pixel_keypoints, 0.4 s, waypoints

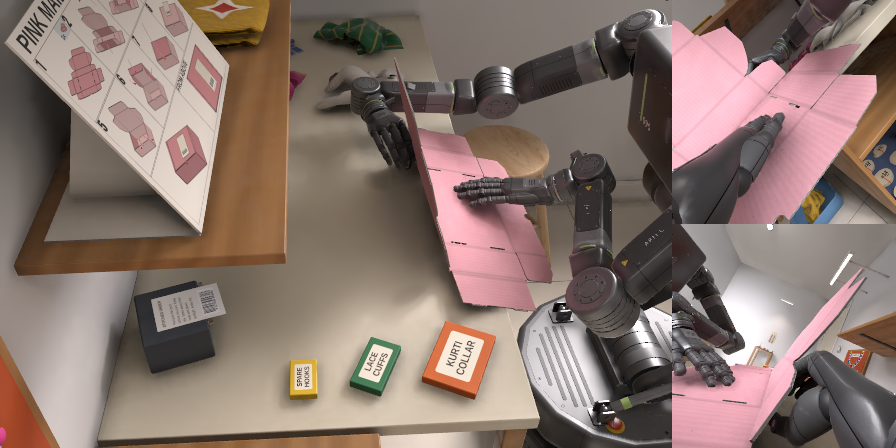R 156 -134 1503, 36 93 -9, 3 -11 -99, 29, tips 15 24 124, 21 67 126, 4 69 125, -12 70 122, -28 72 109. L 351 -16 1511, -36 68 64, 90 44 5, 32, tips 55 -104 74, 28 -145 95, 5 -158 96, -17 -147 94, -40 -122 86. Base. Camera 1750, -2 -75 -66

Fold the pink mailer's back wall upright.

R563329485574409501584407498t500500500i501505500r500500500l500500500 L682430503668497502653489505t500500500i501511511m501518519r500509509l500500501 B500500500
